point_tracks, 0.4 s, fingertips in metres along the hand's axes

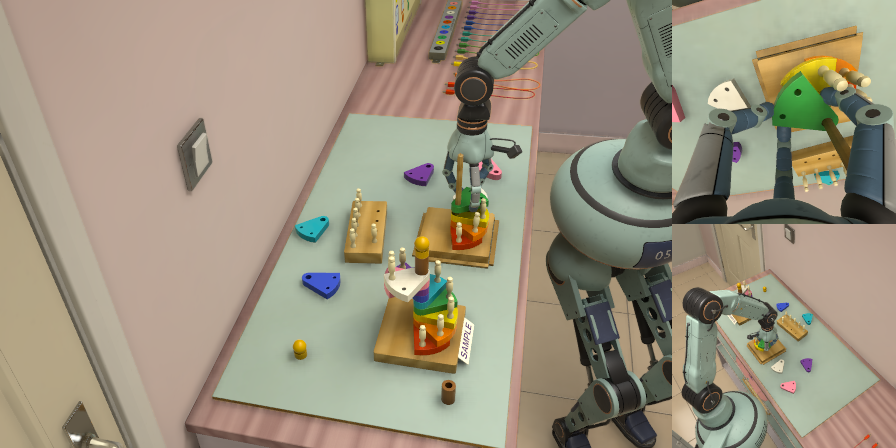R 278 -69 1474, 6 81 59, -84 36 -41, 43, tips 0 -20 145, 46 26 146, -13 8 146. Base. Camera 978, -7 -78 -62
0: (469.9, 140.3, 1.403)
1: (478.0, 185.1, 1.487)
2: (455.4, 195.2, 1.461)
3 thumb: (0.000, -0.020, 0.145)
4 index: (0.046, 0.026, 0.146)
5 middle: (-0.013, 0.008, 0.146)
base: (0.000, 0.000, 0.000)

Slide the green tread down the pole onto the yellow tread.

0: (469.7, 144.2, 1.409)
1: (475.1, 189.6, 1.490)
2: (458.0, 197.5, 1.470)
3 thumb: (0.000, 0.002, 0.133)
4 index: (0.011, 0.005, 0.135)
5 middle: (0.015, -0.006, 0.127)
